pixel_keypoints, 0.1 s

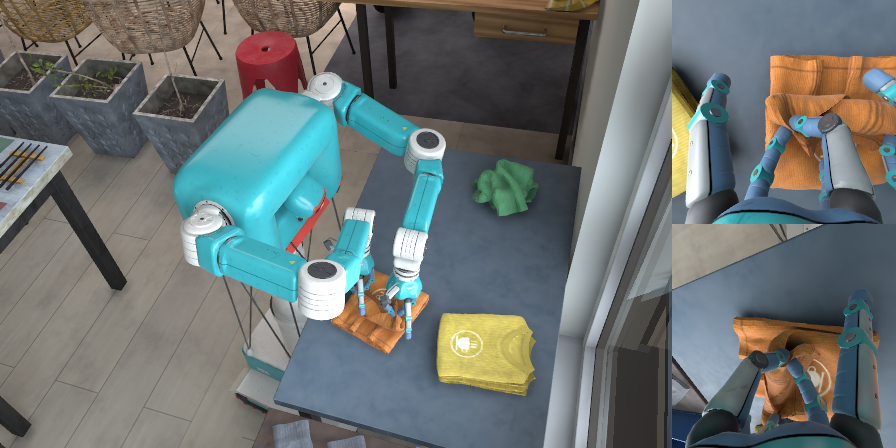R 49 168 1613, -3 80 60, 98 -8 16, 0, tips 0 0 122, 85 0 118, 0 12 121, -82 0 119. L 158 217 1552, -4 80 60, -99 6 -16, 0, tips 0 17 121, 75 0 122, 0 3 121, -75 0 122. Base. Camera 1369, -12 -66 -74

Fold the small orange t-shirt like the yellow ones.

R519549505514603505522602505t500527474i501500500m500463467r497500498 L567582505559637506565636505t500473481i500500500m500534461r500500500 B500500500
